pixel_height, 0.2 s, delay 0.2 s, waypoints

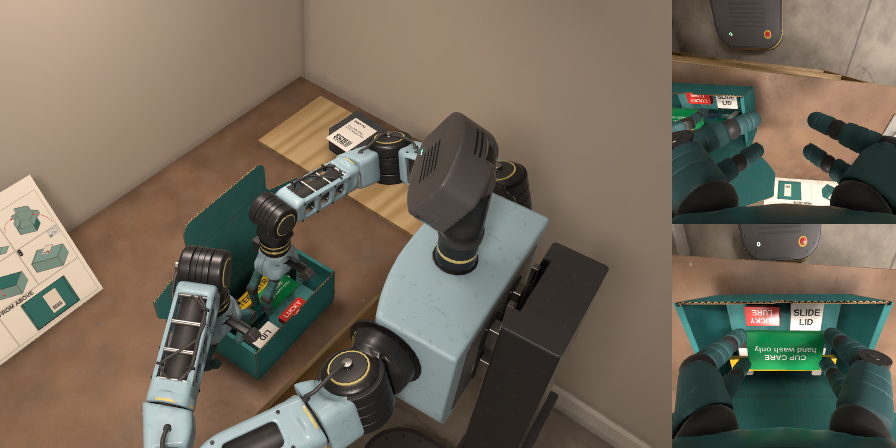R -96 1169 874, 0 100 0, -60 0 -80, 79, tips 19 -46 131, 19 49 131, -19 49 131, -19 -46 131. L -179 1056 659, 0 100 0, -56 0 -83, 41, tips 19 29 113, 19 -29 113, -19 -28 113, -19 28 112. Base. Camera 1311, 1 74 67, 100 -2 0

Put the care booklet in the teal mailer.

R279303087500501500485t500519499i500469498m500470498r500529497 L220349255500500500500t500500500i500500500m500500500r500500500 B500500500
